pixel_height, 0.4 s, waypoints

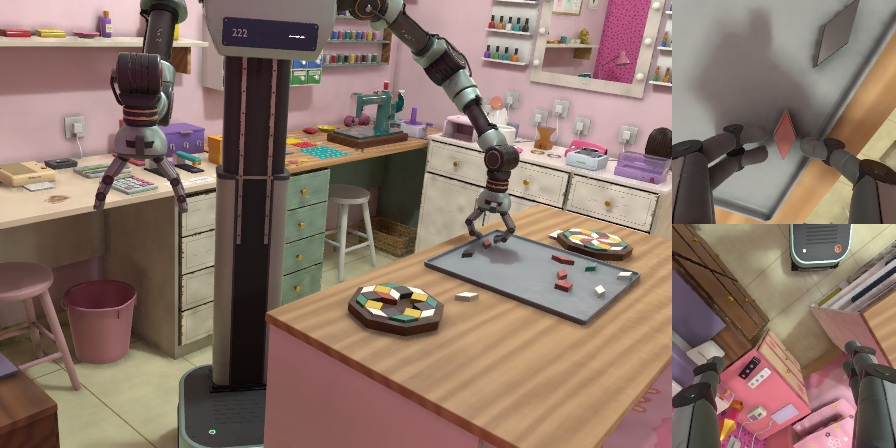R -327 387 1138, 0 100 0, 97 0 23, 126, tips 0 -75 146, 12 74 147, -12 74 147. L 474 605 1688, 0 100 0, -95 0 32, 30, tips 0 24 130, 12 -23 130, -12 -23 130. Base. Camera 629, 3 33 94, 100 -8 0

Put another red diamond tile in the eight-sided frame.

R141202242500500500500t500500500i500500500m500500500 L486242016500500500501t500500500i500500500m500500500 B500500500
